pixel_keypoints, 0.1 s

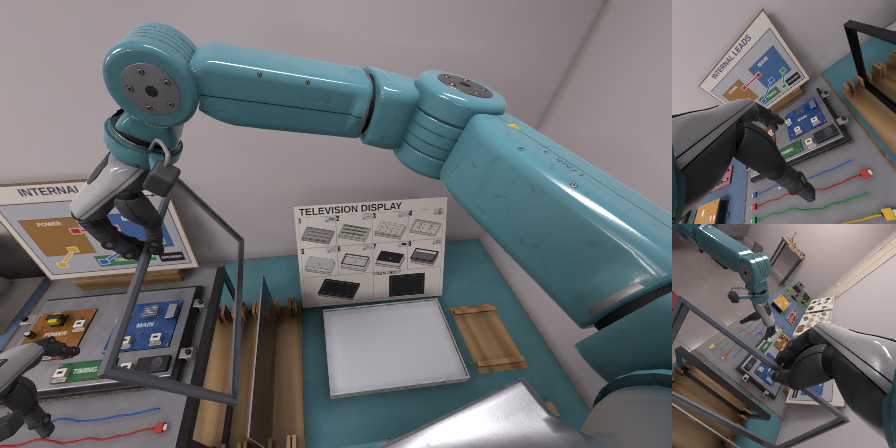R -245 31 363, 5 70 71, -99 13 -6, 1, tips 15 41 124, 24 56 126, 7 58 125. L -448 263 446, 0 71 70, 34 66 -67, 96, tips 15 12 123, 21 -106 124, 4 -106 125. Base. Head -20 45. Camera 748, 0 -71 -70

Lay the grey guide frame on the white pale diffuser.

R313398579369506562357510564t502513495i499493497m499494497 L159701500211803500234689500 B500500500
